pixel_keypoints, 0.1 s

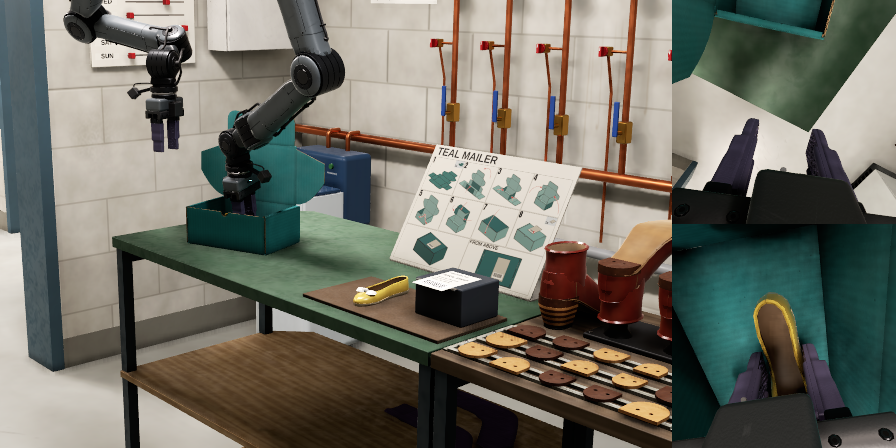R -229 -10 2469, 8 93 37, 49 -36 79, 36. L -434 -200 2485, 0 97 23, -49 20 -85, 47. Base. Camera 1405, 1 -97 -23

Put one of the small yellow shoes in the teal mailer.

R405439504406511505416500502 L329312500 B500500500
